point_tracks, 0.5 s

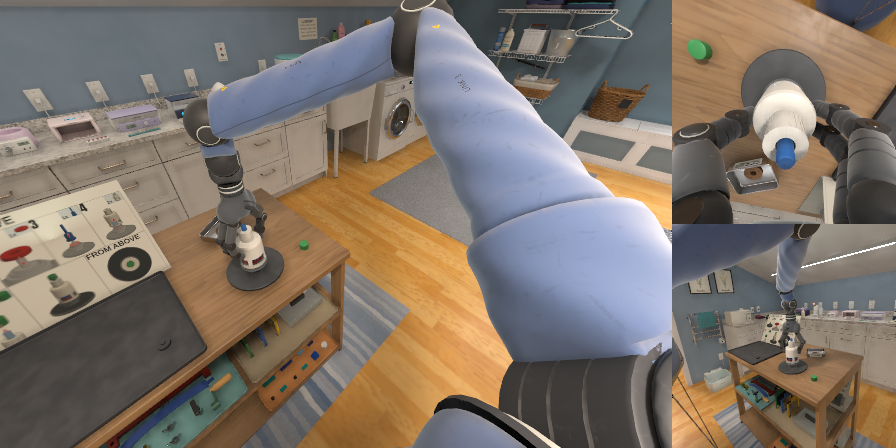R -260 55 759, 1 77 63, -50 55 -67, 65, tips 0 -45 176, 15 44 178, -15 42 178. Camera 1430, 0 -76 -65
0: (237.0, 208.9, 0.684)
1: (257.3, 233.3, 0.788)
2: (236.3, 250.8, 0.731)
3: (0.000, -0.045, 0.176)
4: (0.015, 0.044, 0.178)
5: (-0.015, 0.042, 0.178)

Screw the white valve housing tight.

0: (238.1, 209.7, 0.681)
1: (259.9, 241.7, 0.760)
2: (235.3, 243.2, 0.755)
3: (0.000, -0.011, 0.167)
4: (0.015, 0.017, 0.172)
5: (-0.015, 0.018, 0.173)
